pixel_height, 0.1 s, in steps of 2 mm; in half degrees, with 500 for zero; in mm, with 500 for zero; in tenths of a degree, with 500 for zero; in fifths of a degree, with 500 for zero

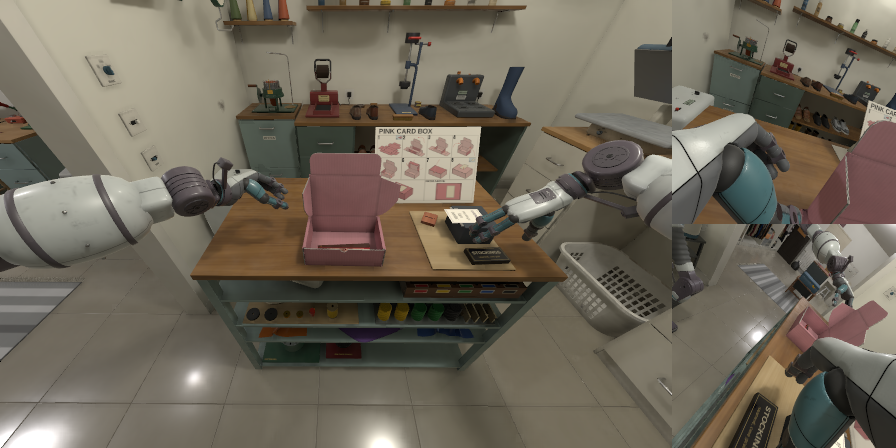R 469 433 461, -3 98 18, -100 -3 -3, 119, tips 22 -16 151, 30 131 153, 5 132 154. L -166 379 574, 76 62 19, 25 0 -97, 48, tips 21 -24 153, 30 -92 154, 6 -92 154. Base. Head 0 40. Camera 1363, 0 64 77, 100 0 0

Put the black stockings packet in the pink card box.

R499239458499501498500t500500500i500501500m500500500 L281197492500500500501t500500500m500500500 B500500500
